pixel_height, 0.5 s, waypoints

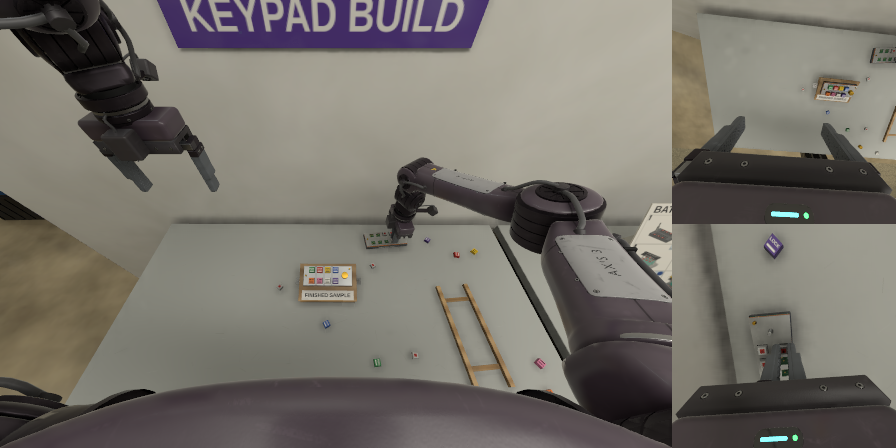R 208 652 458, 0 100 1, 10 1 -99, 9. L -275 261 299, 0 100 0, 100 0 0, 110. Base. Head 0 51. Camera 694, 0 78 62, 100 0 0

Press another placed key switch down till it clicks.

R392240023499500500501 L177182431500500500500 B500500500
